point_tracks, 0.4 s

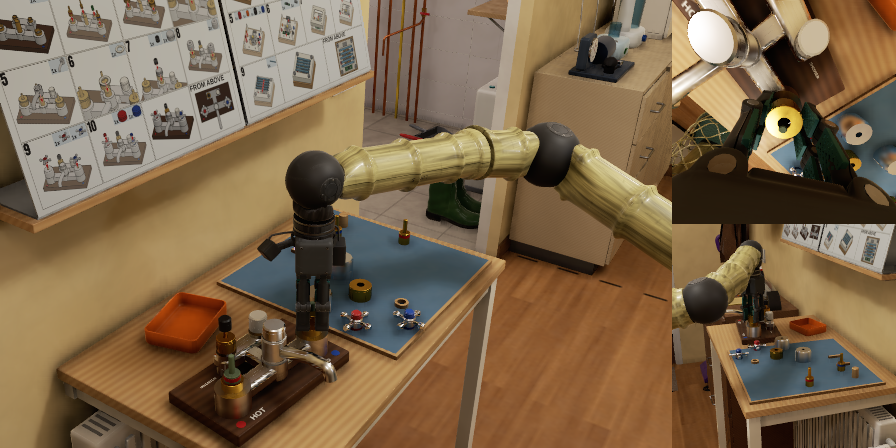R -38 141 1204, -3 89 46, -5 -46 89, 38. Base. Camera 781, 3 -89 -46
0: (312.6, 245.1, 1.149)
1: (311.5, 321.1, 1.178)
2: (310.8, 300.7, 1.230)
base: (0.000, 0.000, 0.000)

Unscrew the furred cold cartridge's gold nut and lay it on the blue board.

0: (319.7, 205.6, 1.135)
1: (314.7, 281.3, 1.170)
2: (321.3, 265.8, 1.212)
base: (0.000, 0.000, -0.001)
